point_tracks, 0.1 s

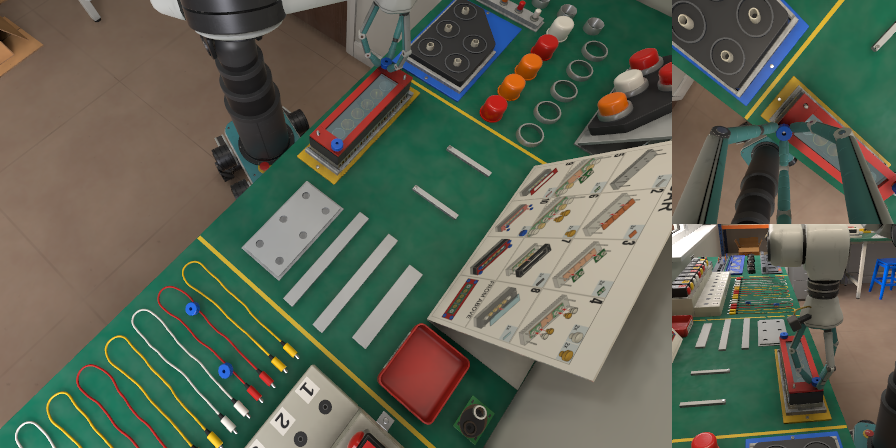R 112 -360 799, 2 36 93, -49 81 -30, 20, tips 0 -16 199, 13 9 199, -15 8 199. Base. Camera 1483, -1 -36 -93
0: (392.7, 11.4, 0.687)
1: (389.6, 54.3, 0.805)
2: (381.5, 66.6, 0.793)
3: (0.000, -0.016, 0.199)
4: (0.013, 0.009, 0.199)
5: (-0.015, 0.008, 0.199)
base: (0.000, 0.000, 0.000)

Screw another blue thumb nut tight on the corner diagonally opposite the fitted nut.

0: (392.9, 11.0, 0.687)
1: (390.6, 58.5, 0.800)
2: (380.4, 62.1, 0.797)
3: (0.000, -0.010, 0.197)
4: (0.004, 0.005, 0.196)
5: (-0.008, 0.003, 0.197)
